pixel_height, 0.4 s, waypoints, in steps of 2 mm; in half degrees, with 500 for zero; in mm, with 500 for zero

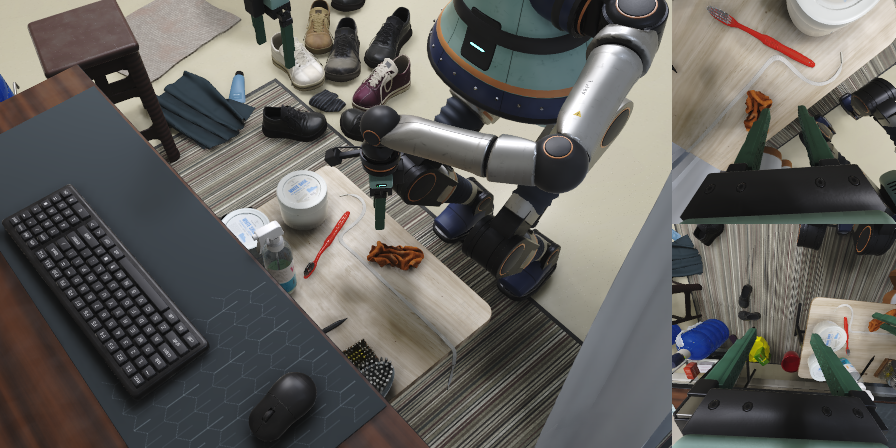R -152 886 1075, 0 100 0, 63 0 -78, 80. L 34 1081 832, -1 100 -1, -3 1 100, 41. Camera 1750, -3 80 60, 100 4 0

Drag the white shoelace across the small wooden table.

R274048432 L349169330501478500483
